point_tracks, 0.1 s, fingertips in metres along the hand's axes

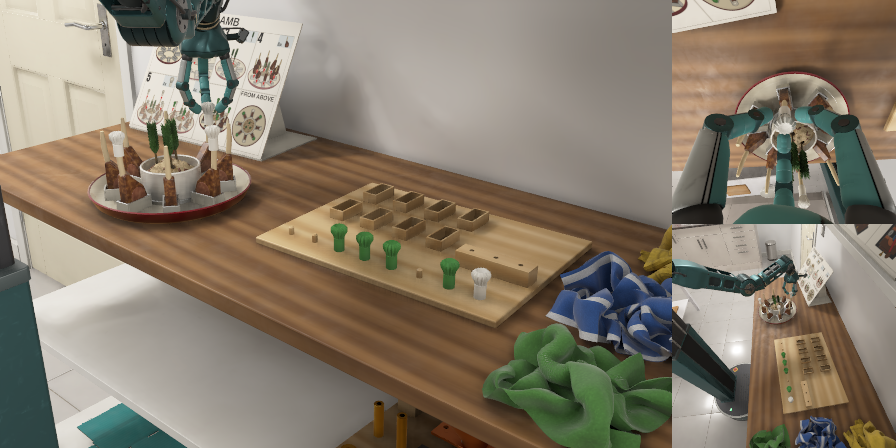R -246 -230 1540, 0 93 37, 25 35 -90, 32, tips 0 -24 152, 21 12 153, -21 12 153. Base. Camera 1415, -1 -92 -40
0: (203.0, 39.3, 1.496)
1: (205.2, 99.9, 1.564)
2: (208.1, 105.9, 1.517)
3 thumb: (0.000, -0.024, 0.152)
4 index: (0.021, 0.012, 0.153)
5 middle: (-0.021, 0.012, 0.153)
base: (0.000, 0.000, 0.000)

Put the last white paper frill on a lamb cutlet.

0: (203.0, 29.7, 1.488)
1: (205.0, 90.7, 1.559)
2: (208.3, 97.3, 1.505)
3 thumb: (0.000, -0.028, 0.152)
4 index: (0.025, 0.014, 0.152)
5 middle: (-0.025, 0.014, 0.152)
